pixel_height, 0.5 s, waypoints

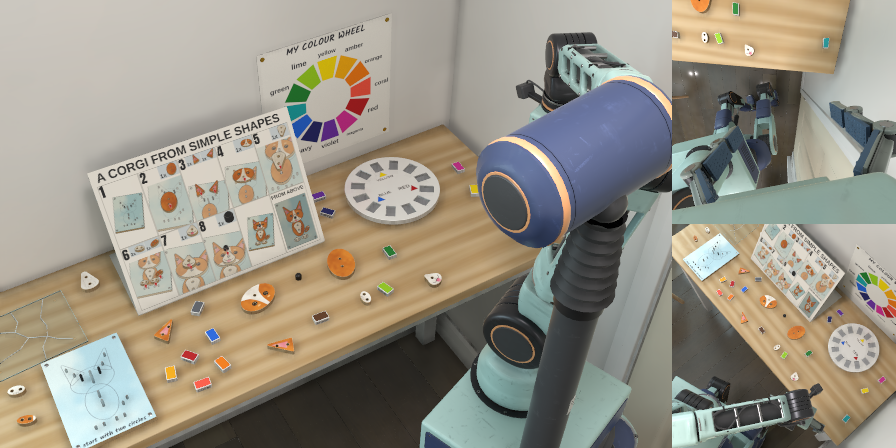R 347 1022 1124, 0 100 0, 66 0 75, 138. Base. Camera 1314, -2 70 71, 100 2 0

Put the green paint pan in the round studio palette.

R543188292 B522477501
